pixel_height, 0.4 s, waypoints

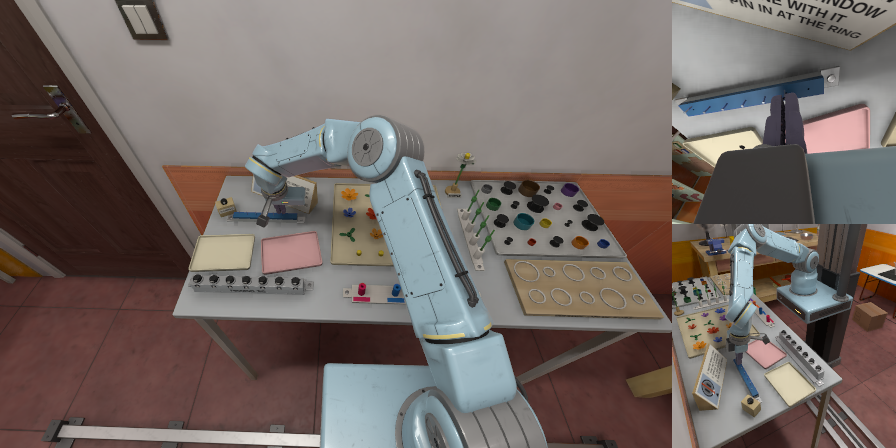R -161 648 584, 0 99 17, 100 1 -4, 2. Base. Camera 697, 0 77 63, 100 0 0

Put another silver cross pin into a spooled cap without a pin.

R279208052500500500498 B500500500
